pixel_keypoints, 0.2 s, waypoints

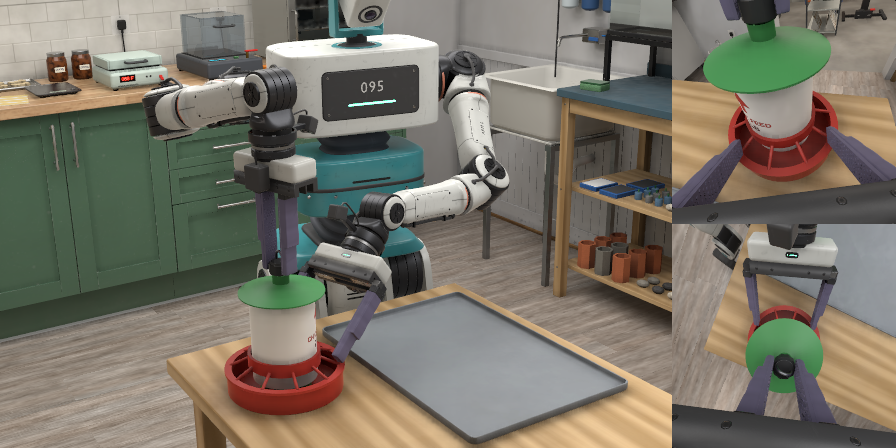R -84 58 1412, 3 95 32, 72 20 -66, 30. L -45 186 1501, -47 80 -36, -77 -18 61, 124. Base. Camera 708, -3 -95 -32

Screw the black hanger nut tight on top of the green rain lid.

R439442500439550502447565497 L507582500440658501507694500 B499500500
